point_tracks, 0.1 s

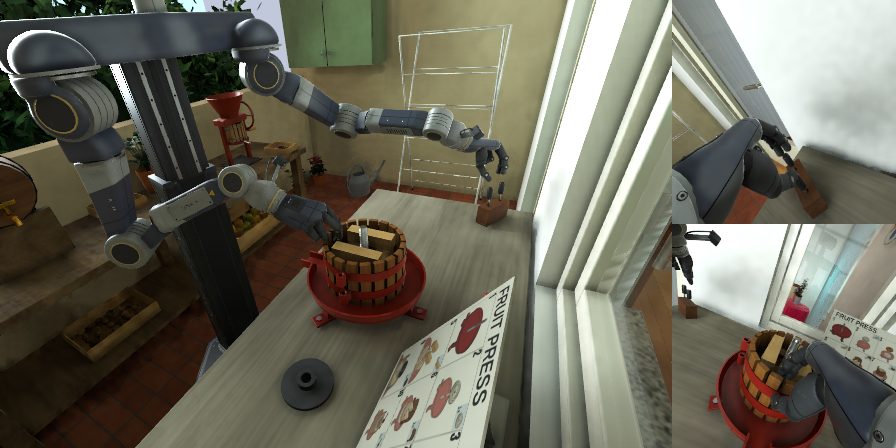R -12 28 724, 49 67 57, 79 -6 -61, 21, tips 16 27 124, 24 63 126, 8 63 126, -10 42 57, -22 41 52. L 460 -146 913, 43 83 37, -85 50 -14, 28, tips 15 -26 124, 24 -69 125, 7 -70 125, -10 -40 66, -21 -39 59. Base. Camera 563, -8 -85 -53
0: (301.3, 197.9, 0.656)
1: (322.9, 235.2, 0.737)
2: (336.9, 234.6, 0.711)
3: (0.016, 0.027, 0.124)
4: (0.024, 0.063, 0.126)
5: (0.008, 0.063, 0.126)
6: (-0.010, 0.042, 0.057)
7: (-0.022, 0.041, 0.052)
10: (482.7, 134.3, 0.869)
11: (486.7, 176.7, 0.909)
12: (499.6, 168.8, 0.916)
13: (0.015, -0.026, 0.124)
14: (0.024, -0.069, 0.125)
15: (0.007, -0.070, 0.125)
16: (-0.010, -0.040, 0.066)
17: (-0.021, -0.039, 0.059)
base: (0.000, 0.000, 0.000)

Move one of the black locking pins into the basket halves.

0: (301.1, 195.4, 0.653)
1: (322.6, 233.2, 0.734)
2: (337.1, 232.5, 0.708)
3: (0.015, 0.028, 0.124)
4: (0.024, 0.066, 0.125)
5: (0.007, 0.065, 0.125)
6: (-0.010, 0.042, 0.060)
7: (-0.021, 0.039, 0.056)
10: (482.7, 134.2, 0.868)
11: (486.2, 177.0, 0.909)
12: (500.1, 168.4, 0.916)
13: (0.015, -0.023, 0.125)
14: (0.024, -0.071, 0.125)
15: (0.007, -0.070, 0.126)
17: (-0.021, -0.040, 0.059)
